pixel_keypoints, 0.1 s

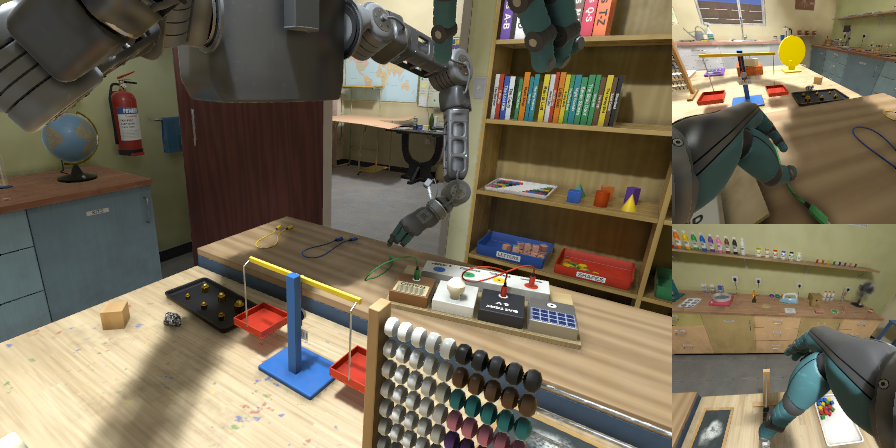R 129 -144 340, 37 78 51, 53 27 -81, 96, tips 15 -12 123, 21 106 124, 4 106 125, -13 107 122. L 170 52 1234, -49 67 55, 62 -17 76, 13, tips 15 -27 124, 15 -66 125, 7 -44 74, -10 -40 66. Base. Camera 539, 2 -94 -33

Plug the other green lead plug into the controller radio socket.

R625076500 L578489497561524508553526514t500500500i500500500m500500499r500500499 B500500500
